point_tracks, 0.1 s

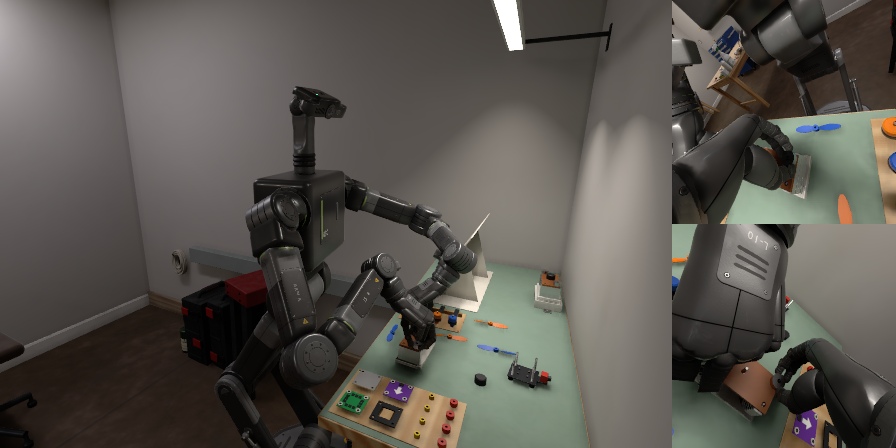R 211 310 940, 1 97 25, 91 10 -39, 12, tips 10 33 123, 25 62 125, 6 58 124, -10 43 56, -22 42 51. L 236 281 1048, 0 97 26, 99 -3 12, 16, tips 15 -30 124, 24 -61 125, 6 -60 126, -10 -43 56, -22 -42 51. Base. Camera 1463, 0 -97 -25
0: (418.5, 299.7, 0.910)
1: (410.0, 340.4, 0.946)
2: (422.4, 343.2, 0.933)
3: (0.010, 0.033, 0.123)
4: (0.025, 0.062, 0.125)
5: (0.006, 0.058, 0.124)
6: (-0.010, 0.043, 0.056)
7: (-0.022, 0.042, 0.051)
10: (418.8, 281.4, 1.017)
11: (422.3, 319.2, 1.050)
12: (410.4, 320.0, 1.046)
13: (0.015, -0.030, 0.124)
14: (0.024, -0.061, 0.125)
15: (0.006, -0.060, 0.126)
16: (-0.010, -0.043, 0.056)
17: (-0.022, -0.042, 0.051)
base: (0.000, 0.000, 0.000)

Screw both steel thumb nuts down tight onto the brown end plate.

0: (418.4, 299.0, 0.911)
1: (412.2, 339.9, 0.947)
2: (419.7, 342.3, 0.936)
3: (0.026, 0.054, 0.115)
4: (0.022, 0.050, 0.121)
5: (0.006, 0.052, 0.121)
10: (418.7, 281.2, 1.016)
11: (419.7, 319.1, 1.049)
12: (412.8, 319.6, 1.046)
13: (0.017, -0.053, 0.116)
14: (0.022, -0.049, 0.121)
15: (0.006, -0.050, 0.122)
16: (-0.010, -0.044, 0.055)
